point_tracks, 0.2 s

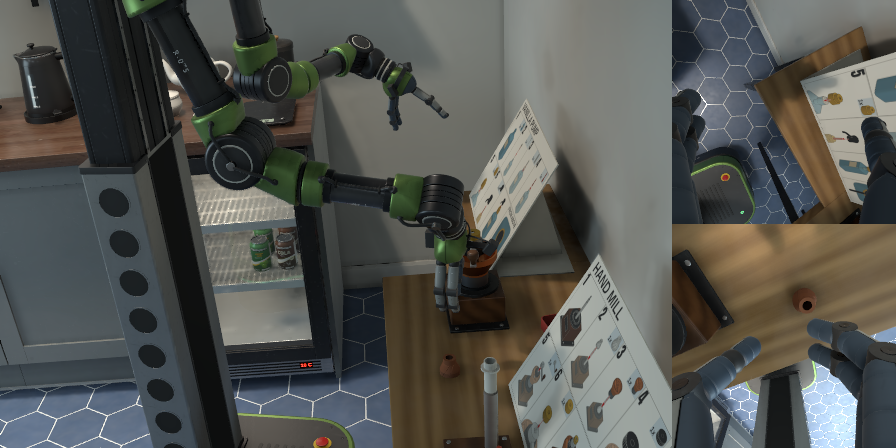R 215 134 1512, 9 90 43, -34 44 -84, 38, tips 0 -28 145, 12 27 146, -12 27 147. L 216 -274 2126, 50 72 48, 75 -9 -65, 126, tips 0 75 145, 12 -74 147, -12 -74 147. Base. Camera 974, -10 -88 -45
0: (450.0, 237.8, 1.460)
1: (454.9, 287.7, 1.536)
2: (448.1, 303.8, 1.488)
3: (0.000, -0.028, 0.145)
4: (0.012, 0.027, 0.146)
5: (-0.012, 0.027, 0.147)
10: (396.6, 80.3, 2.068)
11: (441.7, 112.4, 2.078)
12: (395.6, 122.0, 2.174)
13: (0.000, 0.075, 0.145)
14: (0.012, -0.074, 0.147)
15: (-0.012, -0.074, 0.147)
base: (0.000, 0.000, 0.000)

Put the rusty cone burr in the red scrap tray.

0: (445.6, 274.9, 1.458)
1: (453.0, 322.3, 1.535)
2: (442.7, 339.6, 1.489)
3: (0.000, -0.029, 0.145)
5: (-0.012, 0.028, 0.146)
10: (396.5, 80.2, 2.068)
11: (441.6, 112.3, 2.078)
12: (395.5, 121.9, 2.174)
